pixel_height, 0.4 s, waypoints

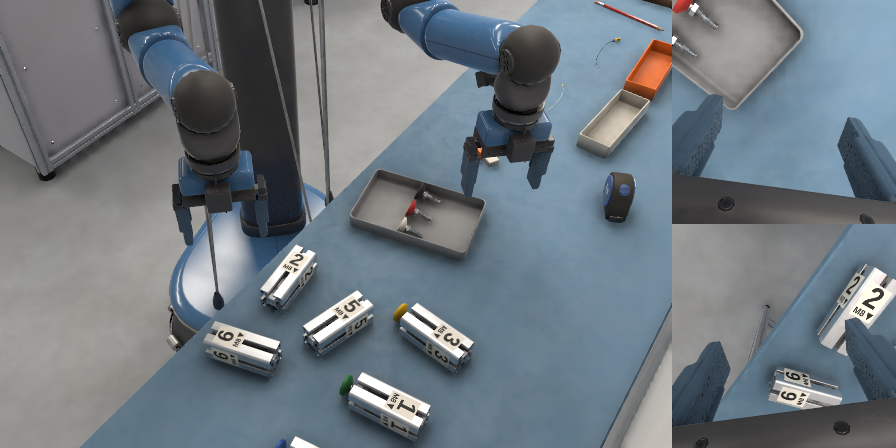R -159 745 693, 0 100 0, 99 0 16, 94. L 248 745 790, 0 100 0, 99 0 16, 94. Camera 870, 0 73 69, 100 0 0

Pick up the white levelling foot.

R228248082 L495200082
